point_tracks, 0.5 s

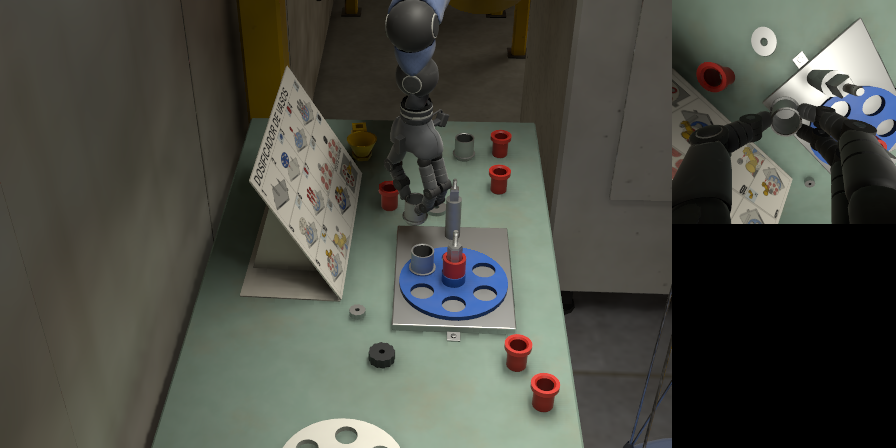R 153 -53 1867, 4 80 60, 66 43 -62, 31, tips 0 -26 176, 15 26 178, -15 27 178. Base. Camera 2009, -3 -80 -60
0: (414.9, 142.9, 1.795)
1: (404.9, 190.2, 1.883)
2: (423.4, 201.0, 1.852)
3: (0.000, -0.026, 0.176)
4: (0.015, 0.026, 0.178)
5: (-0.015, 0.027, 0.178)
base: (0.000, 0.000, 0.000)

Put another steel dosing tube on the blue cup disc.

0: (451.9, 168.4, 1.732)
1: (441.1, 218.8, 1.813)
2: (457.6, 225.4, 1.795)
3: (0.000, -0.005, 0.168)
4: (0.015, 0.009, 0.172)
5: (-0.015, 0.009, 0.172)
